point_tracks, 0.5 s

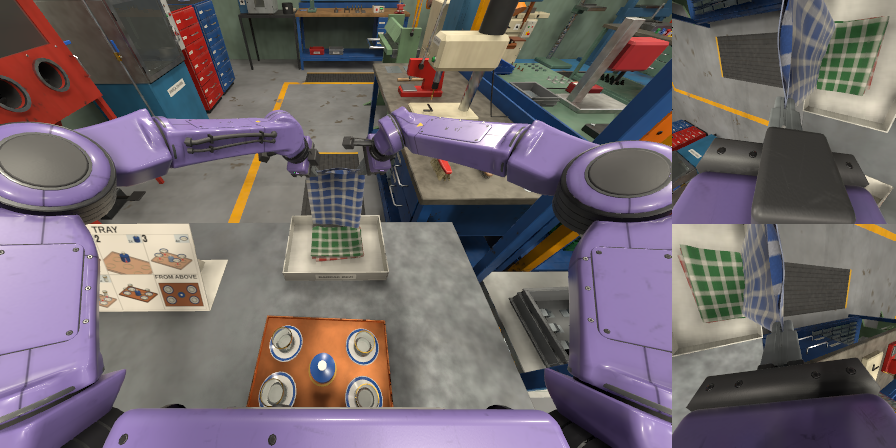R 82 -165 684, -24 17 95, -14 -98 14, 3. L -71 -159 678, 21 17 96, -12 98 -15, 3. Base. Head 0 50. Camera 1543, 0 -64 -77
0: (378.9, 149.8, 0.570)
1: (362.5, 172.5, 0.682)
2: (361.4, 165.4, 0.686)
10: (296.8, 151.7, 0.563)
11: (311.0, 174.2, 0.677)
12: (312.0, 167.0, 0.680)
base: (0.000, 0.000, 0.000)
head: (0.002, 0.872)

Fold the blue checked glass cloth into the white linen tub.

0: (377.2, 163.1, 0.591)
1: (361.5, 182.4, 0.704)
2: (360.5, 176.3, 0.707)
10: (298.2, 164.4, 0.584)
11: (311.7, 183.8, 0.698)
12: (312.6, 177.7, 0.701)
